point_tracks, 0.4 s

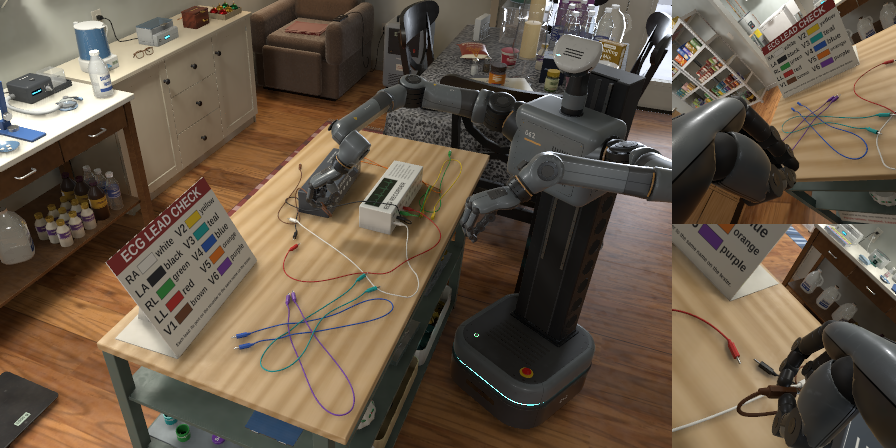R -42 -53 1863, 2 87 49, -100 -2 9, 0, tips 16 35 107, 25 54 108, 6 45 64, -14 43 56. L 327 16 1437, -19 81 55, 98 10 20, 0, tips 15 -42 122, 24 -52 125, 6 -52 125, -13 -52 121. Base. Camera 1129, 0 -82 -57
0: (320.1, 170.5, 1.804)
1: (324.6, 206.0, 1.862)
2: (318.2, 205.8, 1.864)
3: (0.016, 0.035, 0.107)
4: (0.025, 0.054, 0.108)
5: (0.006, 0.045, 0.064)
6: (-0.014, 0.043, 0.056)
10: (488.5, 187.3, 1.371)
11: (475.8, 230.3, 1.439)
12: (468.0, 229.5, 1.435)
13: (0.015, -0.042, 0.122)
14: (0.024, -0.052, 0.125)
15: (0.006, -0.052, 0.125)
16: (-0.013, -0.052, 0.121)
base: (0.000, 0.000, 0.000)

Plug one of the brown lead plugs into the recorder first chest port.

0: (346.2, 189.6, 1.783)
1: (350.6, 224.7, 1.843)
2: (344.1, 224.9, 1.843)
3: (0.021, 0.050, 0.100)
4: (0.024, 0.040, 0.098)
5: (0.006, 0.044, 0.064)
6: (-0.013, 0.043, 0.056)
10: (488.6, 187.2, 1.372)
11: (475.8, 230.2, 1.439)
12: (468.0, 229.4, 1.435)
13: (0.016, -0.043, 0.122)
14: (0.024, -0.051, 0.125)
15: (0.006, -0.050, 0.124)
